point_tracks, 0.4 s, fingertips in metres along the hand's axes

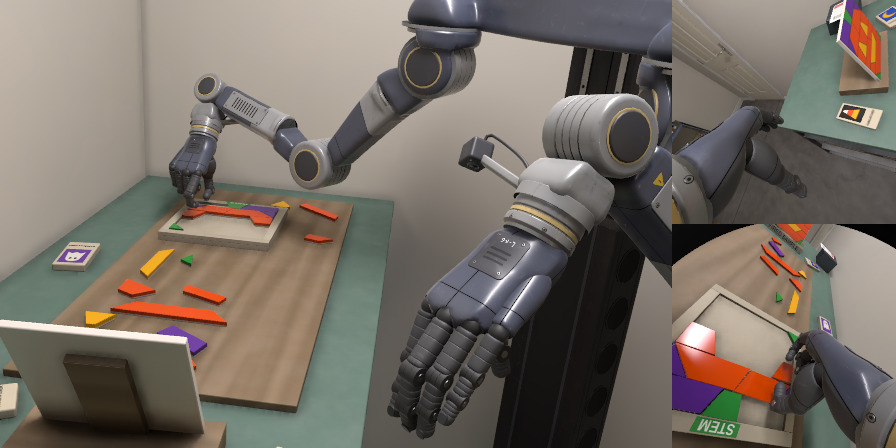R -276 -38 1397, -4 93 36, -26 33 -91, 23, tips 16 20 107, 17 73 108, 6 44 64, -10 42 57, -22 42 52. L 99 134 575, -7 93 35, 80 -16 58, 96, tips 15 12 123, 21 -106 124, 4 -106 125, -13 -107 122, -28 -104 102. Base. Camera 517, 7 -94 -35
0: (197.5, 146.9, 1.354)
1: (203.9, 201.1, 1.416)
2: (194.5, 207.7, 1.377)
3 thumb: (0.016, 0.020, 0.107)
4 index: (0.017, 0.073, 0.108)
5 middle: (0.006, 0.044, 0.064)
6 ring: (-0.010, 0.042, 0.057)
7 little: (-0.022, 0.042, 0.052)
10: (473.7, 251.8, 0.533)
11: (499.4, 364.3, 0.609)
12: (402.6, 405.5, 0.542)
13 thumb: (0.015, 0.012, 0.123)
14 index: (0.021, -0.106, 0.124)
15 middle: (0.004, -0.106, 0.125)
16 ring: (-0.013, -0.107, 0.122)
17 little: (-0.028, -0.104, 0.102)
base: (0.000, 0.000, 0.000)

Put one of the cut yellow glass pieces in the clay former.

0: (224.3, 142.0, 1.385)
1: (233.2, 196.7, 1.441)
2: (215.9, 200.5, 1.412)
3 thumb: (0.017, 0.020, 0.106)
5 middle: (0.006, 0.043, 0.074)
6 ring: (-0.010, 0.041, 0.063)
7 little: (-0.021, 0.038, 0.058)
10: (474.9, 251.4, 0.533)
11: (500.2, 364.0, 0.609)
12: (403.5, 405.0, 0.541)
